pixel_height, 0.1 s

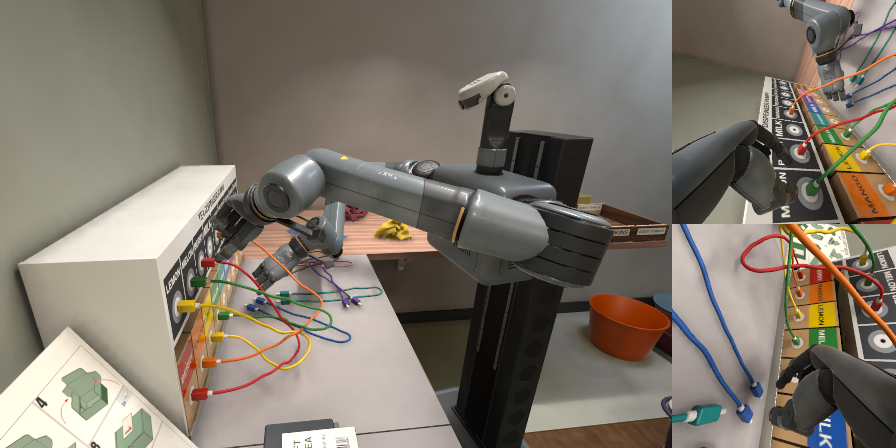R -199 492 878, -59 74 33, -50 -2 -86, 12, tips 17 26 124, 25 67 125, 6 43 74, -13 40 67. L -203 254 586, -65 76 -3, 25 18 -95, 12, tips 16 -27 123, 25 -66 125, 6 -44 74, -13 -41 65. Base. Camera 567, 0 33 94, 100 -1 0

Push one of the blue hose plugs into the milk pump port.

R262295059489514511501t500500500i500500500m500500500r500500500 L221238331500504499501t500500500i500500500m500500501r500500501
